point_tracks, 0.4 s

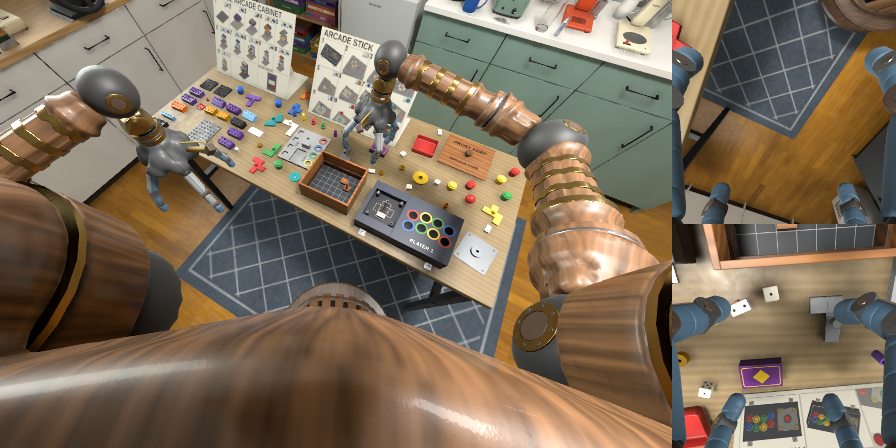R 114 -301 825, -8 40 91, -23 -90 37, 141, tips 0 -81 179, 77 0 179, 0 79 179, -78 0 179. L -404 -118 657, 0 41 91, 69 66 -29, 195, tips 0 110 179, 110 0 179, 0 -110 179, -110 0 179. Base. Camera 1524, 1 -41 -91
0: (373.9, 113.5, 0.715)
1: (372.3, 158.4, 0.795)
2: (360.2, 125.1, 0.855)
3: (0.000, -0.081, 0.179)
4: (0.077, 0.000, 0.179)
5: (0.000, 0.079, 0.179)
6: (-0.078, 0.000, 0.179)
10: (170.0, 154.6, 0.548)
11: (217.3, 206.0, 0.626)
12: (179.2, 161.4, 0.688)
13: (0.000, 0.110, 0.179)
14: (0.110, 0.000, 0.179)
15: (0.000, -0.110, 0.179)
16: (-0.110, 0.000, 0.179)
base: (0.000, 0.000, 0.000)

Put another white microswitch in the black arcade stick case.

0: (375.6, 115.3, 0.714)
1: (373.1, 158.7, 0.796)
2: (360.9, 127.6, 0.850)
3: (0.000, -0.076, 0.179)
4: (0.069, 0.000, 0.179)
5: (0.000, 0.072, 0.179)
6: (-0.070, 0.000, 0.179)
10: (170.0, 154.6, 0.548)
11: (217.3, 205.9, 0.626)
12: (179.2, 161.4, 0.689)
